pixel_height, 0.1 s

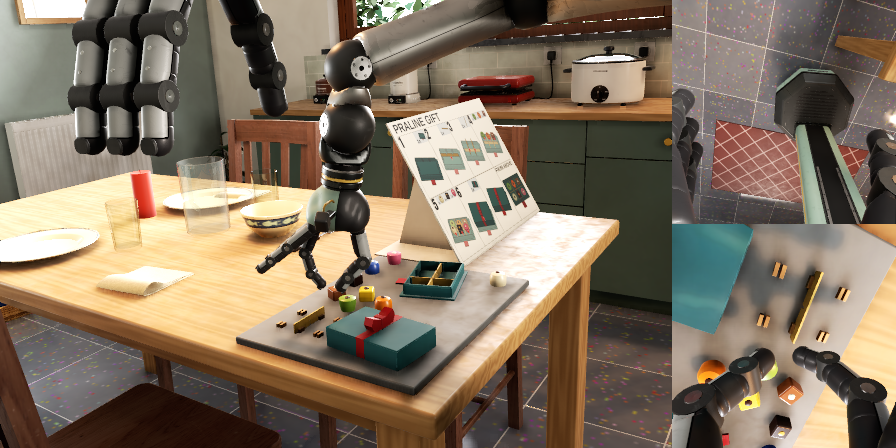R -31 349 912, -17 99 3, -97 -17 19, 13, tips 0 -16 145, 23 102 129, 0 14 147, -23 101 130. L -81 36 402, 0 100 0, 44 0 90, 126, tips 0 76 145, 23 -74 147, 0 -74 147, -23 -74 147. Base. Camera 424, -2 28 96, 100 7 0

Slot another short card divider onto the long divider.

R310288070500537503501t500500500i500500500m500500500r500501499 L207107388500500500500 B500500500
